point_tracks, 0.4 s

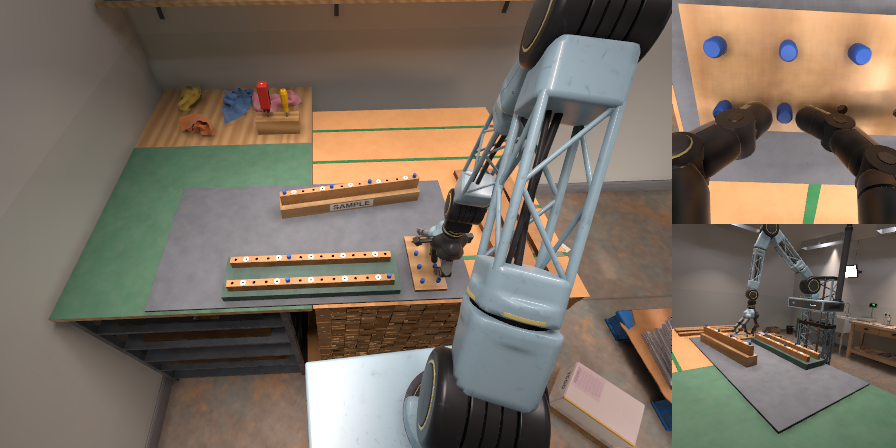R 315 123 1022, 0 60 80, -4 -80 60, 18, tips 0 -21 176, 30 121 160, 0 19 178, -30 124 157. Camera 939, 0 -60 -80
0: (446.1, 241.1, 0.926)
1: (437.0, 267.7, 1.010)
2: (434.3, 257.3, 1.033)
3: (0.000, -0.021, 0.176)
4: (0.030, 0.121, 0.160)
5: (0.000, 0.019, 0.178)
6: (-0.030, 0.124, 0.157)

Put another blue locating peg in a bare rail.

0: (445.9, 241.6, 0.927)
1: (436.2, 265.6, 1.017)
2: (434.7, 260.0, 1.029)
3: (0.000, -0.017, 0.176)
4: (0.030, 0.125, 0.157)
5: (0.000, 0.013, 0.178)
6: (-0.030, 0.124, 0.158)
